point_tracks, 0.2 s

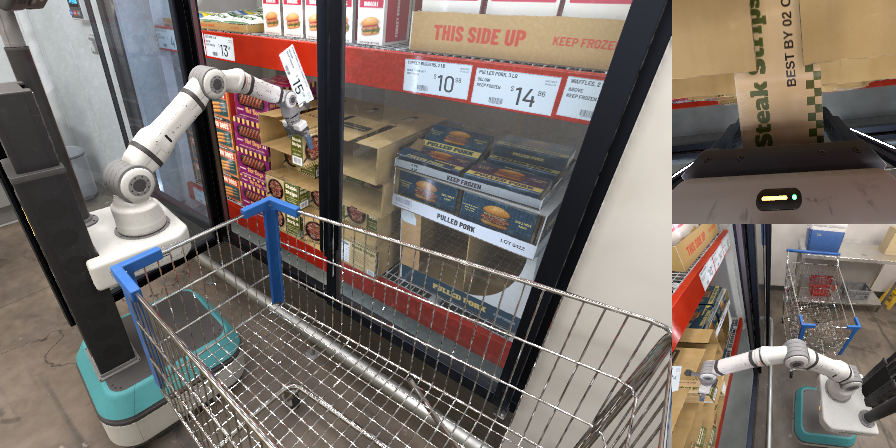R -152 -358 1720, 23 67 71, 74 35 -57, 99. Camera 1369, 1 -86 -51
0: (292.8, 119.8, 1.635)
1: (292.0, 139.9, 1.754)
2: (310.5, 146.0, 1.686)

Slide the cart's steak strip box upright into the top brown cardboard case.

0: (284.7, 121.1, 1.604)
1: (287.9, 142.2, 1.713)
2: (300.2, 146.3, 1.667)
